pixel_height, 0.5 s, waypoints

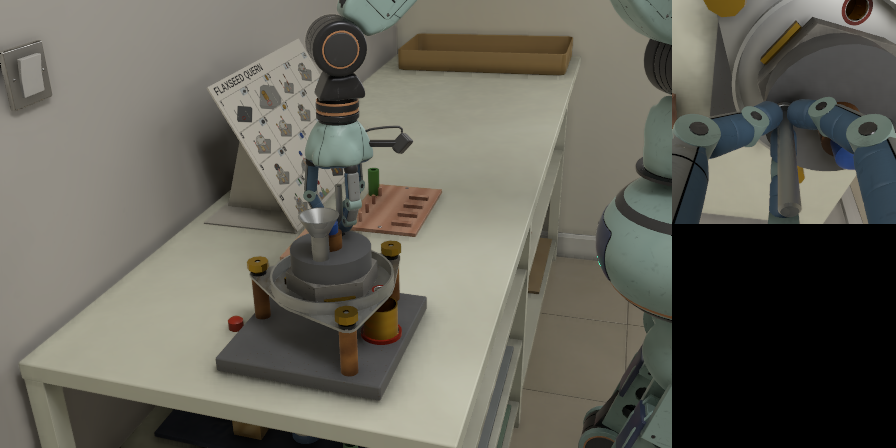R -15 465 1042, -2 100 -3, -57 -3 -82, 7, tips 0 -10 146, 10 6 147, -11 6 147. Base. Camera 647, -2 41 91, 100 5 0

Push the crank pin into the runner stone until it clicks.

R340228165500500500493t500504498i494497497m507496496 B500500500
